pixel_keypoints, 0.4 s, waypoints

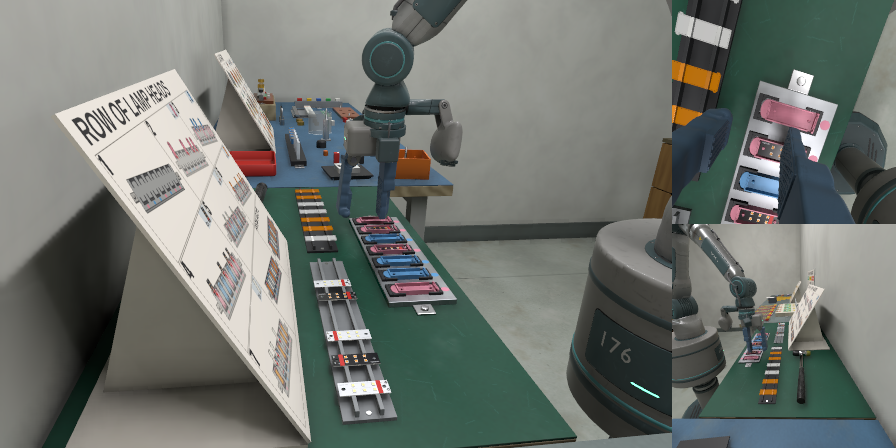R 70 -25 834, -3 89 45, 99 -4 14, 49. Base. Camera 310, 2 -94 -35

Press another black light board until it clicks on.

R553371495536481484576474481 B500499500
